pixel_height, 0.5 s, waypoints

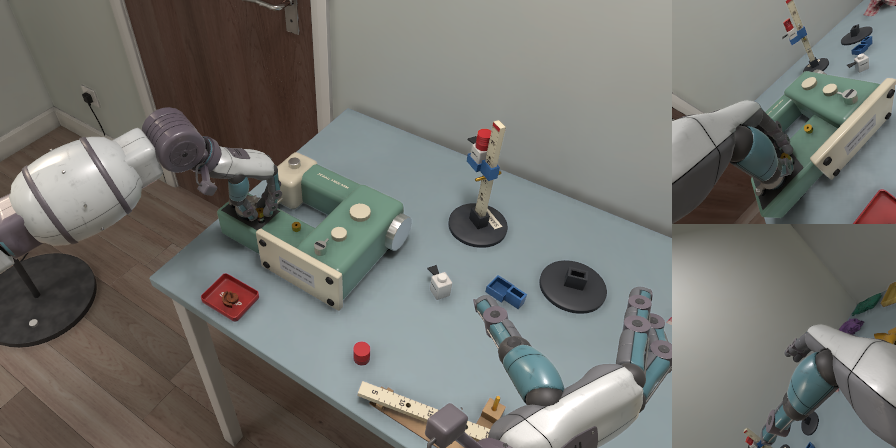R 209 481 337, 12 15 98, 99 -13 -10, 119, tips 21 -14 152, 30 130 154, 6 130 155. L -174 823 827, 1 100 2, -80 2 -60, 7, tips 22 -45 153, 34 -72 155, 9 -72 155. Base. Camera 931, -2 72 69, 100 2 0

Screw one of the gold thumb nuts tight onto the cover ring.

R562308450 L257208107500500500511t500507500i500493500m500493500 B500500500
